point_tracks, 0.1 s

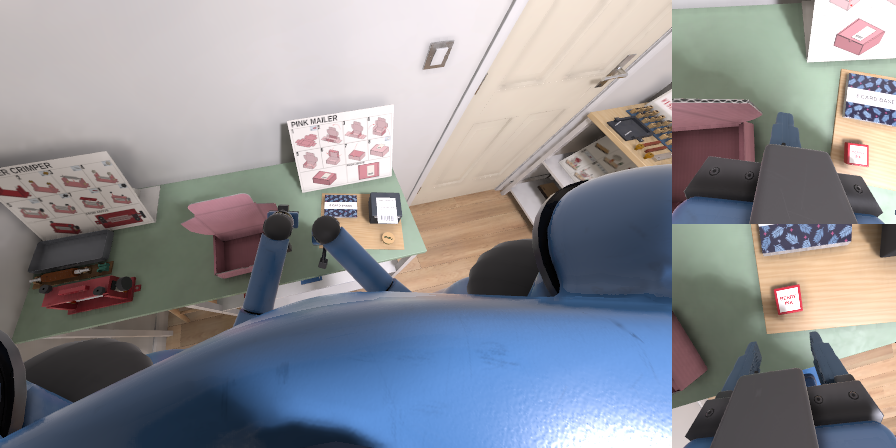R -29 60 828, -1 20 98, 100 -5 2, 68. L -179 -35 832, -10 -21 97, 99 3 11, 0. Base. Camera 1668, 0 -43 -90
0: (326.1, 234.5, 0.710)
1: (314.8, 240.3, 0.826)
2: (339.0, 238.9, 0.829)
10: (281.7, 219.6, 0.716)
11: (288.5, 213.4, 0.833)
12: (283.0, 213.2, 0.831)
base: (0.000, 0.000, 0.000)

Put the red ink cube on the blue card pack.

0: (326.1, 234.5, 0.710)
1: (314.9, 240.3, 0.827)
2: (339.1, 238.9, 0.829)
10: (281.8, 219.6, 0.716)
11: (288.6, 213.3, 0.833)
12: (283.0, 213.1, 0.831)
base: (0.001, -0.004, 0.000)
